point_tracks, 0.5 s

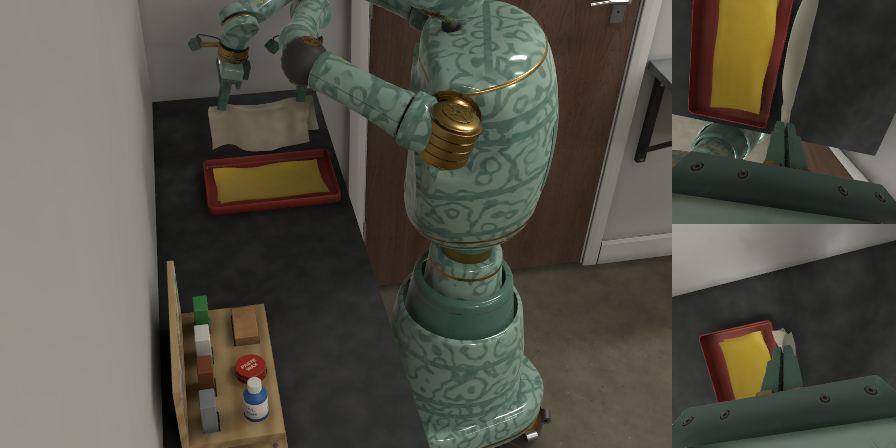R -264 -278 2021, -25 77 58, -18 -63 76, 2. L -83 -302 2049, -13 79 60, -18 -61 77, 2. Base. Camera 2047, 0 -78 -63
0: (230.5, 56.8, 1.952)
1: (221.5, 105.2, 2.013)
2: (220.7, 100.2, 2.030)
10: (305.2, 47.8, 1.977)
11: (298.8, 92.0, 2.058)
12: (300.3, 96.8, 2.040)
base: (0.000, 0.000, 0.000)

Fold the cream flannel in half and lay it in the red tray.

0: (231.7, 87.4, 1.931)
1: (222.3, 133.6, 1.999)
2: (221.4, 127.5, 2.016)
10: (307.3, 79.2, 1.953)
11: (300.2, 120.1, 2.040)
12: (301.8, 125.9, 2.024)
